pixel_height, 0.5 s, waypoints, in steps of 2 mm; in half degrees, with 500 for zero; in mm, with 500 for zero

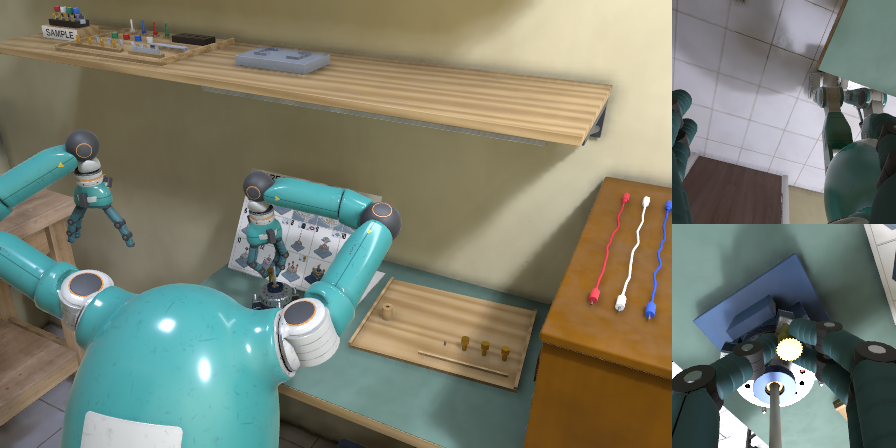R -170 826 1333, 5 100 3, 83 -6 55, 7, tips 0 -12 146, 12 12 146, -12 13 147. L -565 720 1312, 0 100 0, 98 0 -22, 126, tips 0 75 145, 12 -74 147, -12 -74 147. Camera 1815, 0 46 89, 100 0 0

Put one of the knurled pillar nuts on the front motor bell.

R268272491500500500493t500508497i500494498m500491496 L100237547
